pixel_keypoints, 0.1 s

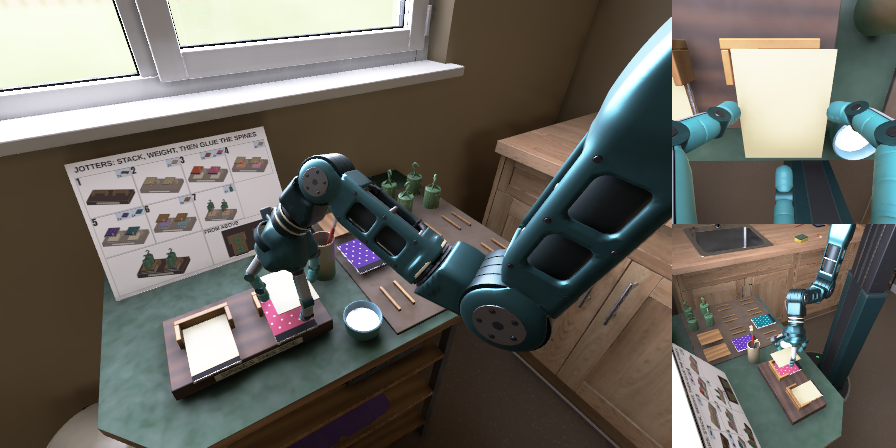R -75 126 594, 3 81 59, 100 -1 -5, 85, tips 0 -53 153, 45 26 153, -40 23 152. Base. Camera 551, -2 -81 -59

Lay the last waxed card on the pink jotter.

R446533506430608505479610507t500502500i497497500m499500500 B500500500
